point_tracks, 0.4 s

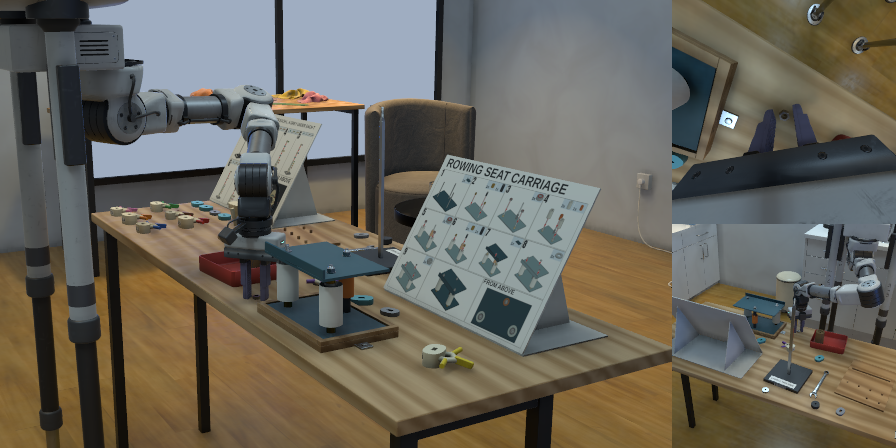R -156 135 1756, 0 97 23, -95 -7 31, 25. Base. Camera 539, 0 -97 -23
0: (253.8, 232.4, 1.729)
1: (265.6, 293.2, 1.749)
2: (244.2, 290.9, 1.763)
base: (0.000, 0.000, 0.000)

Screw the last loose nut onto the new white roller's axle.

0: (253.8, 232.3, 1.729)
1: (261.0, 292.6, 1.752)
2: (248.6, 291.3, 1.760)
